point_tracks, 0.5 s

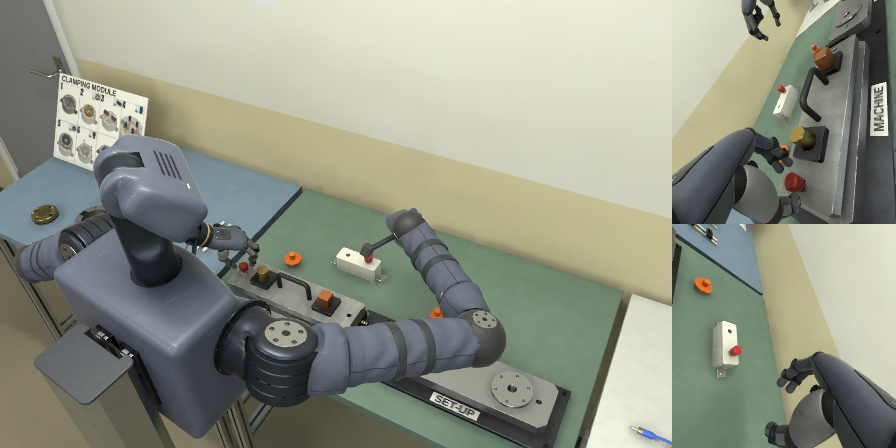R 169 49 1463, 33 55 77, -33 -70 64, 44, tips 15 18 124, 24 77 125, 6 77 125, -10 40 66, -21 39 59. L -246 102 1592, 16 59 79, -95 30 -3, 32, tips 15 -23 125, 24 -70 126, 6 -70 126, -10 -40 66, -22 -39 59. Camera 2078, -6 -74 -67
0: (392.2, 215.7, 1.371)
1: (410.5, 253.1, 1.443)
2: (399.8, 233.9, 1.484)
3: (0.015, 0.018, 0.124)
4: (0.024, 0.077, 0.125)
5: (0.006, 0.077, 0.125)
6: (-0.010, 0.040, 0.066)
7: (-0.021, 0.039, 0.059)
10: (227.8, 235.3, 1.498)
11: (231.8, 264.6, 1.591)
12: (250.8, 258.8, 1.593)
13: (0.015, -0.023, 0.125)
14: (0.024, -0.070, 0.126)
15: (0.006, -0.070, 0.126)
16: (-0.010, -0.040, 0.066)
17: (-0.022, -0.039, 0.059)

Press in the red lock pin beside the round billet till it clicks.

0: (392.2, 215.8, 1.371)
1: (410.5, 253.1, 1.442)
2: (399.7, 233.9, 1.484)
4: (0.024, 0.076, 0.125)
5: (0.006, 0.076, 0.125)
10: (228.8, 238.6, 1.504)
11: (233.7, 267.4, 1.598)
12: (250.4, 262.1, 1.600)
13: (0.015, -0.028, 0.125)
14: (0.024, -0.065, 0.126)
15: (0.006, -0.065, 0.126)
16: (-0.010, -0.041, 0.066)
